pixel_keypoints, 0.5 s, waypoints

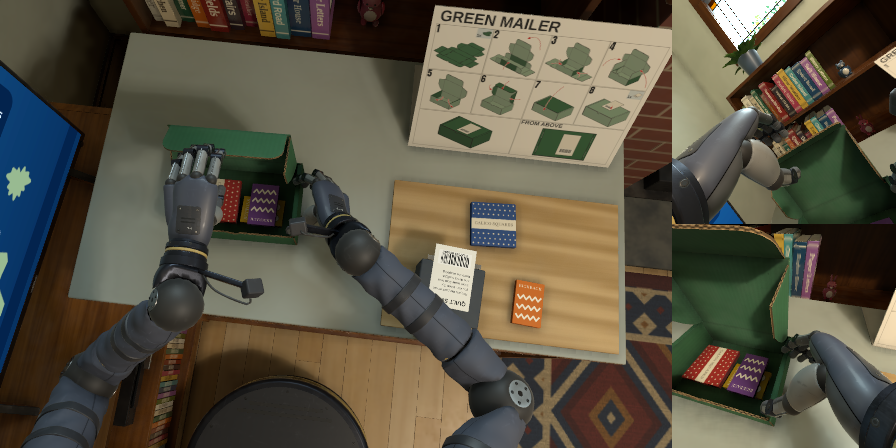R -73 -34 1008, -57 13 81, 15 -96 25, 81, tips 19 0 125, 23 96 125, 4 95 125, -13 96 121, -28 97 106. L -184 -80 833, 7 -54 84, -6 84 54, 49, tips 15 -14 125, 21 -78 126, 4 -77 125, -13 -80 122, -27 -82 109. Base. Camera 1214, 0 -24 -97

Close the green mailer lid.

R496456509457514507466436510t497499500i498499500m500499500r500500500l500501500 L361412455383435468384364494t500499500i500500500m500498500r500500500l500500500 B500500500
